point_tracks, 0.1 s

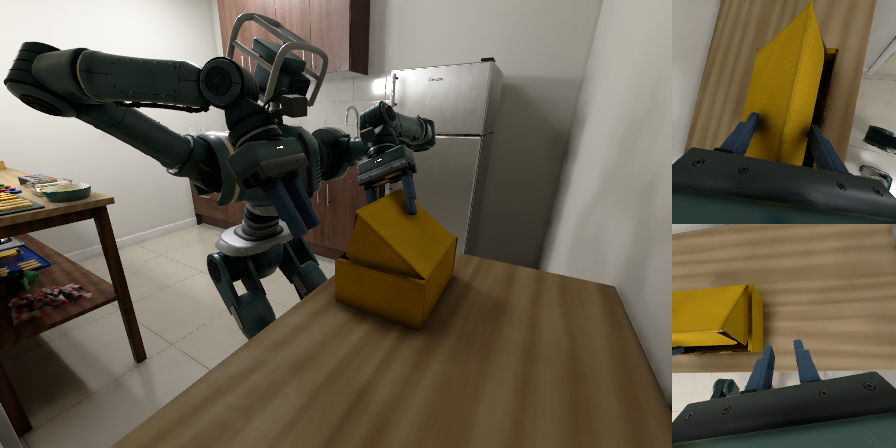R -45 0 425, 46 88 10, -39 31 -87, 28. L 112 -20 587, 11 96 -24, -77 24 60, 69. Base. Camera 313, 0 -94 -33
0: (261.8, 146.1, 0.412)
1: (310.8, 218.0, 0.446)
2: (294.4, 228.4, 0.404)
10: (382.7, 157.0, 0.617)
11: (372.9, 218.3, 0.614)
12: (412.8, 206.5, 0.561)
base: (0.000, 0.000, 0.000)

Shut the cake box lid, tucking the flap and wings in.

0: (262.0, 146.1, 0.412)
1: (311.0, 218.0, 0.446)
2: (294.6, 228.4, 0.404)
10: (380.9, 161.2, 0.622)
11: (372.4, 222.1, 0.617)
12: (410.7, 210.2, 0.566)
